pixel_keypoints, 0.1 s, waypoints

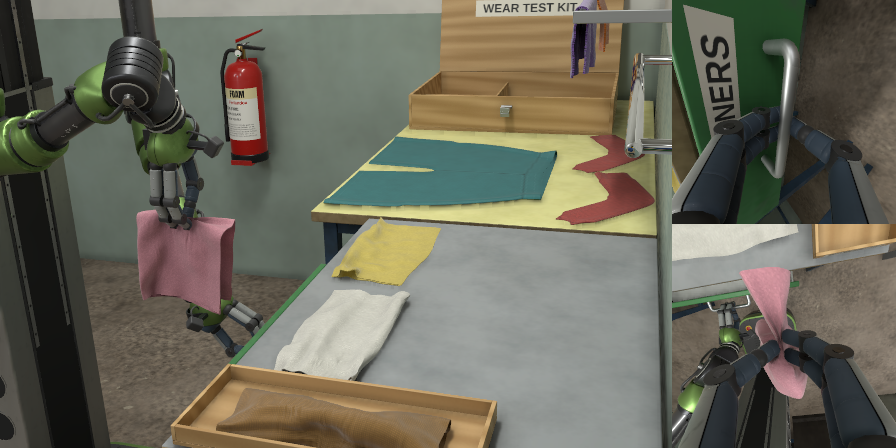R -228 -10 1222, 5 94 34, -39 33 -86, 1, tips 0 -12 145, 12 6 147, -12 6 147. L -137 225 1492, 78 63 -6, -54 70 47, 0, tips 0 8 143, 12 -4 145, -12 -4 146. Base. Camera 1405, -5 -94 -34

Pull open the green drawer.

R337370501349485499342490502t500523488i500482491m500483491 L365620503413689503419678503t500483490i500513493m500513493 B500500500
